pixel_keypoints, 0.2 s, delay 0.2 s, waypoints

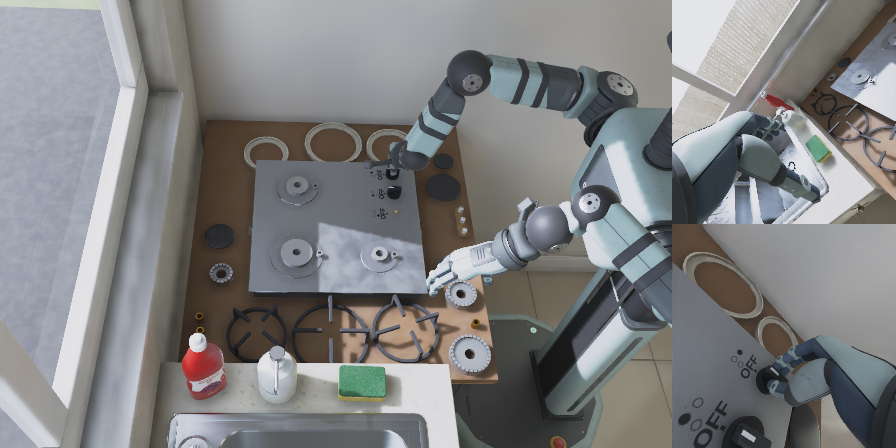R 149 -145 1783, -6 55 83, 9 -83 55, 10, tips 12 27 103, 20 48 105, 5 50 105, -8 36 47. L 213 98 1165, -6 58 81, 100 1 7, 81, tips 13 10 103, 18 -89 104, 3 -89 105, -11 -90 102. Base. Camera 1429, 6 -58 -81

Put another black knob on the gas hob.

R563366492556422490557402494t500494501i500511499m500509499r500499504 L638526500 B500500500
